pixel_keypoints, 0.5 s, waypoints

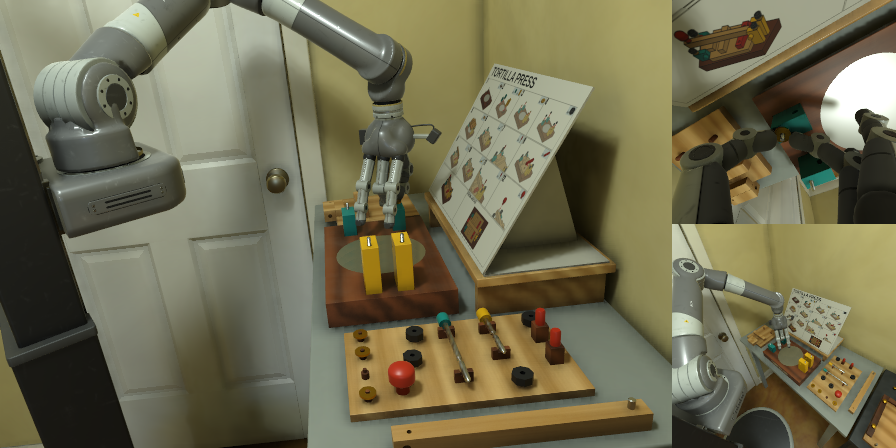R 122 -47 1081, 11 93 36, -48 37 -80, 14, tips 0 -21 158, 30 100 174, 0 16 160, -30 100 174. Base. Camera 461, -11 -93 -36

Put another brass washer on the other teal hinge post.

R551364471560445478550457466t500493500i500515491m500509500r500515491 B500500500
